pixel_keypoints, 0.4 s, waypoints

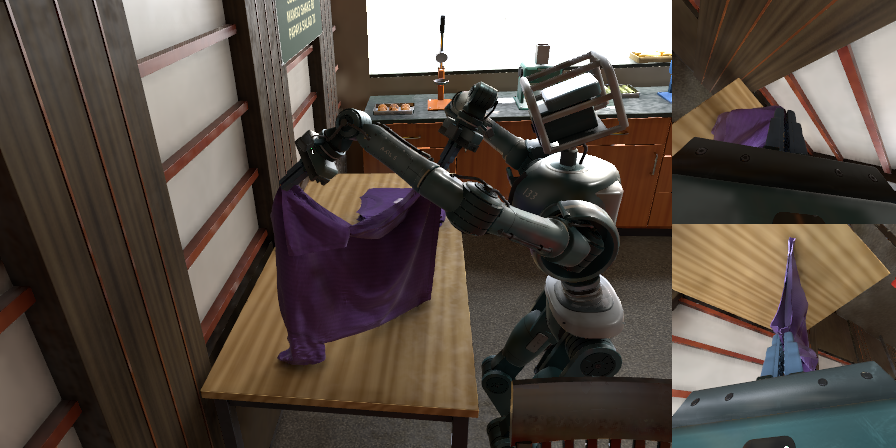R 294 -161 1448, -44 84 32, 54 53 -65, 4. L -111 -91 1181, -71 55 44, -35 -82 46, 4. Base. Camera 1811, -7 -88 -46

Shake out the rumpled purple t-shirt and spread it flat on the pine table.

R627319512600372508604376513 L499376470458420468461429473 B500500500
